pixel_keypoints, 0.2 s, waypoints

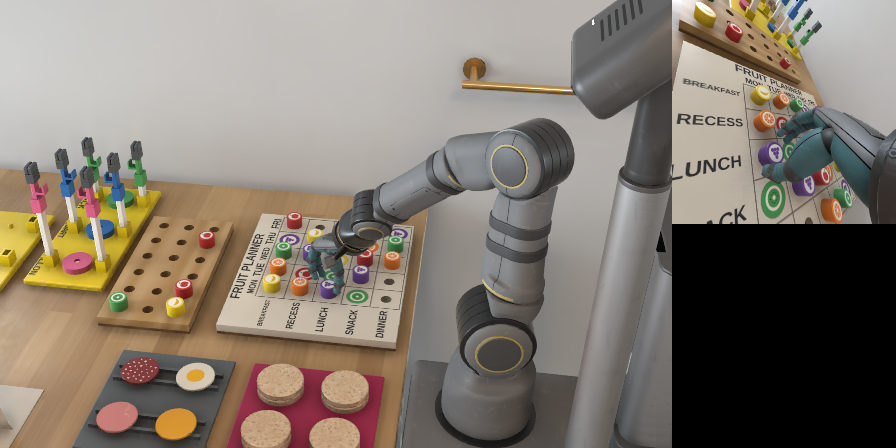R -14 97 1526, 0 83 56, -58 -45 68, 42, tips 12 12 104, 21 66 106, 6 66 105. Base. Camera 984, -1 -83 -56

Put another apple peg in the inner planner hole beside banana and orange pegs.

R475467498487569497466540499t500500500i500500500m500500500 B500500500
